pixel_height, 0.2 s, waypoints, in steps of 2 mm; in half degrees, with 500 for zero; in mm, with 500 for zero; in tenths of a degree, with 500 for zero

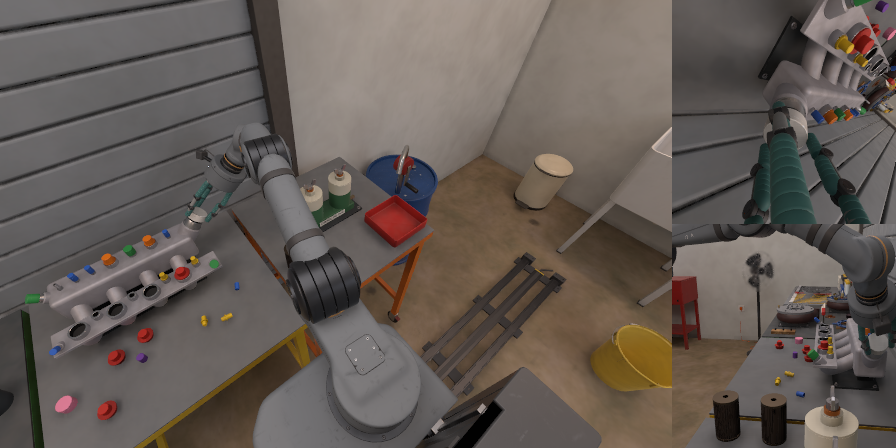R -432 685 643, -65 73 -21, 30 -1 -95, 54. Base. Camera 1710, 0 76 65, 100 0 0

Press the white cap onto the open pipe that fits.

R197213509500500500491 B500501500
